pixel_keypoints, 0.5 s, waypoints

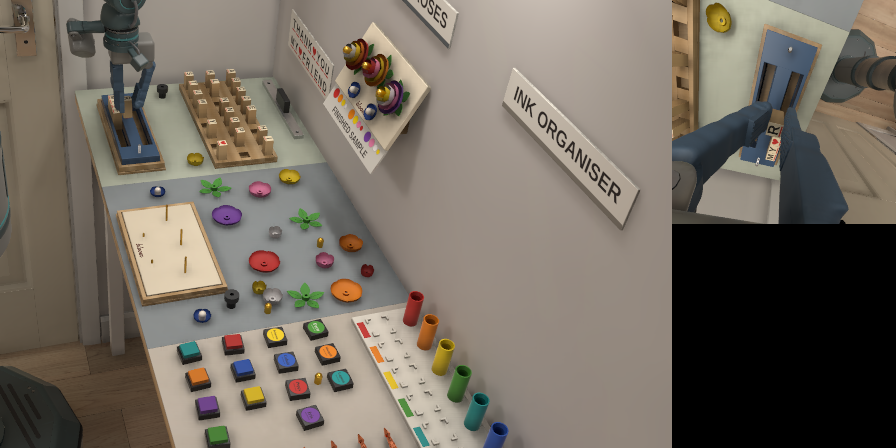R -431 -243 1728, -13 77 62, -92 13 -36, 17. Base. Camera 1886, 13 -77 -62

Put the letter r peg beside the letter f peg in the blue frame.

R279252512285330509275330512 B500500500
